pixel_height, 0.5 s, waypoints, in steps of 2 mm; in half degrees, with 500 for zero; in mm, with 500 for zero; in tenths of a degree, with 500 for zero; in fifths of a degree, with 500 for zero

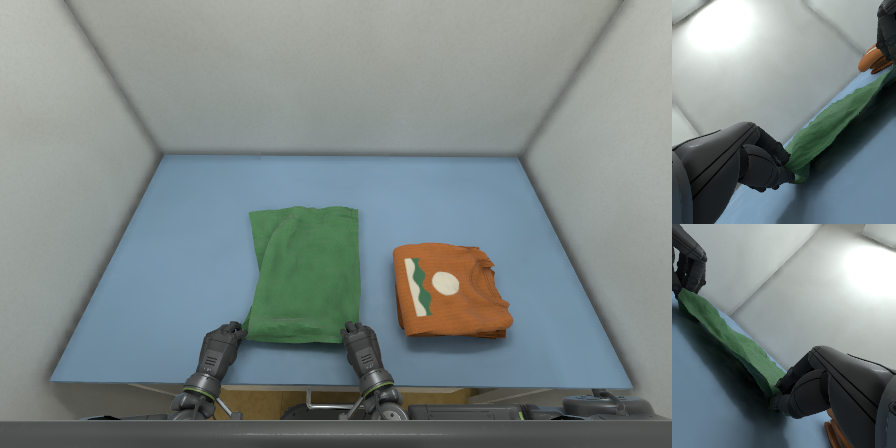R 22 669 183, -22 76 61, -25 -65 71, 0, tips 12 32 105, 18 43 106, 4 42 106, -10 38 102, -23 40 92. L -205 670 183, 14 76 64, -16 65 -74, 0, tips 10 -35 105, 21 -39 104, 2 -43 106, -11 -38 103, -23 -39 92. Base. Head 0 54. Camera 1499, 0 81 58, 100 0 0

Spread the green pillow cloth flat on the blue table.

R345341412500500500501t502516494i499491497m500496497r500500500l500500500 L240341411500500500500t504482493i495507496m501506497r500500500l500500500 B500500500 E502501
